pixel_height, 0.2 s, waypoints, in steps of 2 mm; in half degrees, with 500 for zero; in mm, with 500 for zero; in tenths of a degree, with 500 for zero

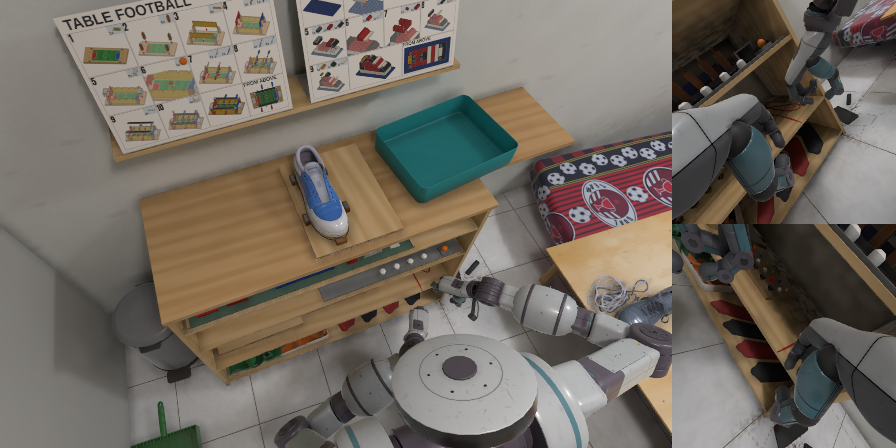R 429 1534 658, 5 99 10, -78 -2 63, 19, tips 24 28 133, 26 81 135, 8 54 93. L 291 1492 526, 3 97 25, -14 25 -96, 4, tips 24 -41 133, 27 -75 135, 9 -54 93. Base. Camera 1826, 0 84 54, 100 0 0

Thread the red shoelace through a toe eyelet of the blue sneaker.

R443295146503489500493t500507500i500498500m500500500 L414324167500500500501t500500500i500500500m500500500 B501500500
